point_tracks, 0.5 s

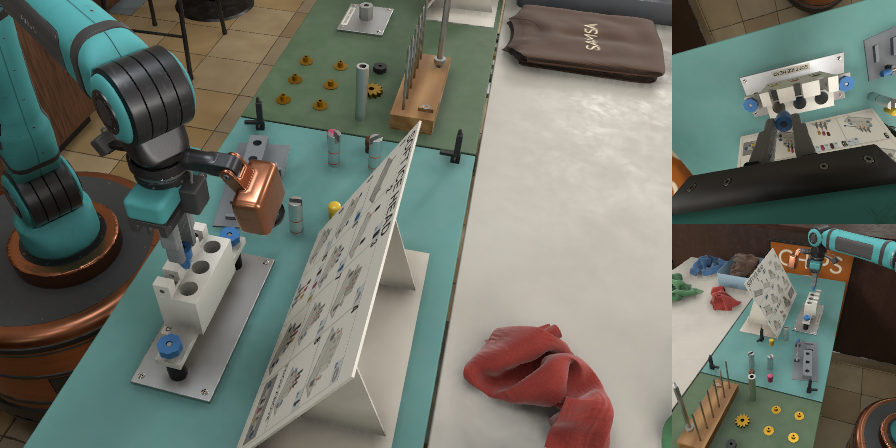R -197 27 796, 0 71 71, 26 -68 69, 22. Camera 1572, 0 -71 -70
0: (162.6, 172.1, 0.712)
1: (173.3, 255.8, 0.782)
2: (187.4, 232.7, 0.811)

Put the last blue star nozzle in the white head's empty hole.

0: (164.9, 197.0, 0.725)
1: (178.6, 271.3, 0.803)
2: (185.2, 260.2, 0.816)
